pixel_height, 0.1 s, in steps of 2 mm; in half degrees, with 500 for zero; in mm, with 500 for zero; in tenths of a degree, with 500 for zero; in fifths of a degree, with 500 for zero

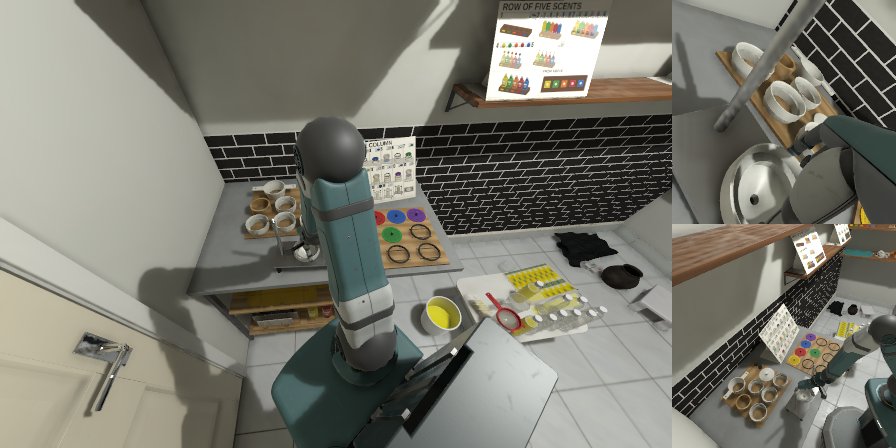R -116 712 506, 0 100 -2, -37 2 93, 68, tips 14 -11 123, 16 100 125, 6 45 63. Base. Head -39 49. Camera 1598, 0 75 66, 100 0 0

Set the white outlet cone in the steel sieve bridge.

R305247441500500500485t502517504i500483503m500500500 B500500500
